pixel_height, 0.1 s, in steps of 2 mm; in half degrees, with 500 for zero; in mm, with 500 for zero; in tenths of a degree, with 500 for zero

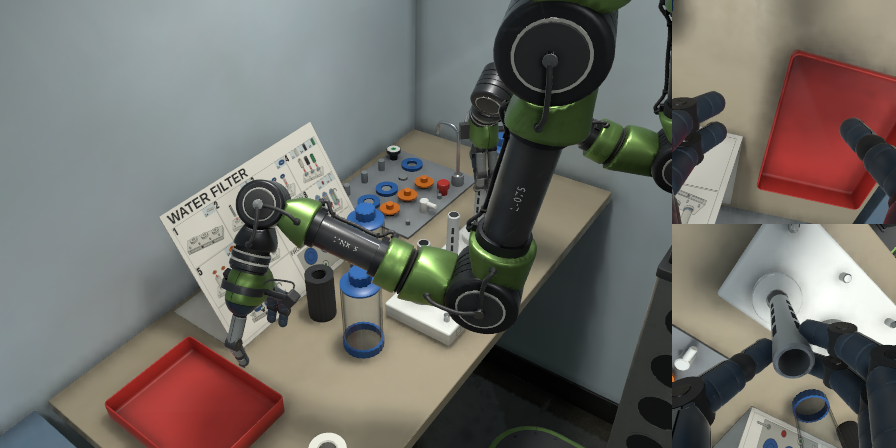R 250 792 1172, 1 99 -10, 10 -10 -99, 13, tips 0 -13 144, 12 19 146, -12 15 146. L -174 804 771, 2 100 4, -50 4 -87, 79, tips 0 49 146, 12 -48 147, -12 -48 147. Base. Camera 1774, -4 60 80, 100 6 0

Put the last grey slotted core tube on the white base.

R479184486501500499487t500518492i500481493m500486495 L259336485500500500501t500500500i500500500m500500500 B500500500
